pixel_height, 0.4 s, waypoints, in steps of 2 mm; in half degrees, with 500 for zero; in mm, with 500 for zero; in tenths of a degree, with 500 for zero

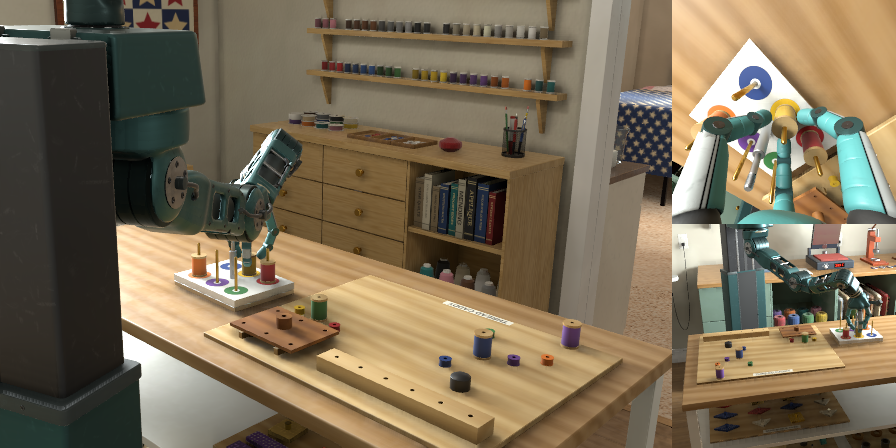R -168 494 1503, -3 100 7, 88 6 -47, 35, tips 0 -25 152, 23 13 152, -22 13 152. Base. Camera 1404, 1 27 96, 100 -2 0

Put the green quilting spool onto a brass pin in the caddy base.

R250220491500506500504t500496500i502501500m497501500 B500500500
